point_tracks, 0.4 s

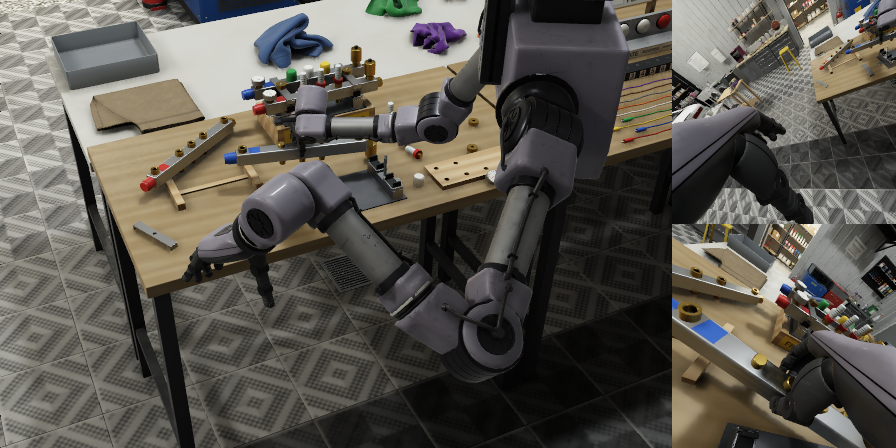R -93 -197 2273, 0 78 63, -20 -62 76, 28, tips 15 26 124, 22 69 125, 5 69 125, -12 43 55, -28 40 51. L -144 88 1320, 1 79 61, 76 39 -52, 96, tips 15 12 123, 26 -105 124, 5 -106 125, -16 -106 122, -40 -102 103. Base. Camera 1335, -1 -79 -61
0: (297.6, 106.8, 2.197)
1: (300.5, 151.9, 2.254)
2: (297.3, 141.8, 2.291)
3: (0.015, 0.026, 0.124)
4: (0.022, 0.069, 0.125)
5: (0.005, 0.069, 0.125)
6: (-0.012, 0.043, 0.055)
7: (-0.028, 0.040, 0.051)
10: (232.3, 218.4, 1.246)
11: (266.9, 298.6, 1.290)
12: (212.2, 265.8, 1.350)
13: (0.015, 0.012, 0.123)
14: (0.026, -0.105, 0.124)
15: (0.005, -0.106, 0.125)
16: (-0.016, -0.106, 0.122)
17: (-0.040, -0.102, 0.103)
base: (0.000, 0.000, 0.000)

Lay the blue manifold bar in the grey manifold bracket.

0: (296.1, 105.2, 2.195)
1: (298.7, 148.7, 2.259)
2: (296.6, 141.6, 2.284)
3: (0.018, 0.056, 0.112)
4: (0.021, 0.052, 0.120)
5: (0.005, 0.053, 0.118)
6: (-0.012, 0.042, 0.056)
7: (-0.027, 0.040, 0.050)
10: (231.4, 217.7, 1.247)
11: (265.8, 297.9, 1.291)
12: (211.1, 264.9, 1.350)
base: (-0.003, 0.003, -0.011)
